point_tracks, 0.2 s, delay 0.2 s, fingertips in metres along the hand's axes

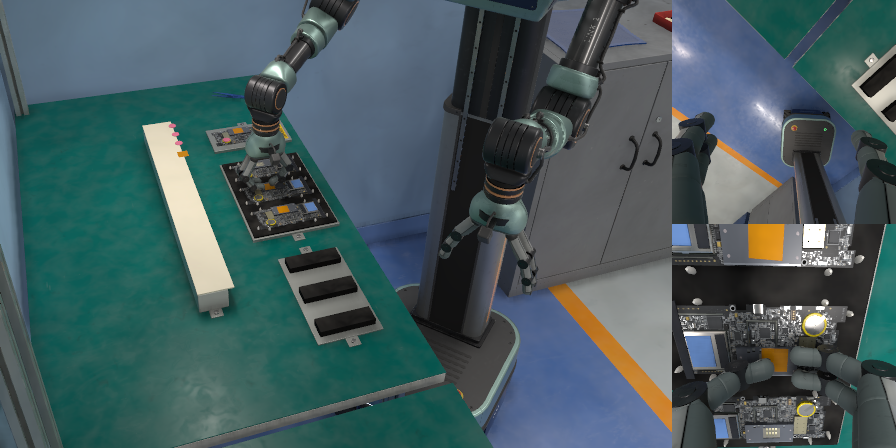R -162 -87 1715, -6 79 61, -91 20 -36, 14, tips 0 -17 131, 12 13 130, -12 14 131. L 249 70 1231, -4 79 61, -87 -33 37, 126, tips 0 75 145, 12 -74 147, -12 -74 147. Base. Camera 1004, 4 -79 -61
0: (264.6, 140.1, 1.642)
1: (271.3, 183.7, 1.721)
2: (257.4, 186.4, 1.709)
3 thumb: (0.000, -0.017, 0.131)
4 index: (0.012, 0.013, 0.130)
5 middle: (-0.012, 0.014, 0.131)
10: (498.5, 207.1, 1.157)
11: (445.1, 250.2, 1.258)
12: (528.8, 281.2, 1.204)
13 thumb: (0.000, 0.075, 0.145)
14 index: (0.012, -0.074, 0.147)
15 middle: (-0.012, -0.074, 0.147)
base: (0.000, 0.000, 0.000)

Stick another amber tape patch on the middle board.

0: (265.2, 139.6, 1.641)
1: (274.2, 182.8, 1.722)
2: (255.4, 186.4, 1.706)
3 thumb: (0.000, -0.022, 0.129)
4 index: (0.012, 0.021, 0.130)
5 middle: (-0.012, 0.021, 0.131)
10: (498.6, 206.9, 1.158)
11: (445.3, 250.1, 1.258)
12: (529.0, 281.1, 1.204)
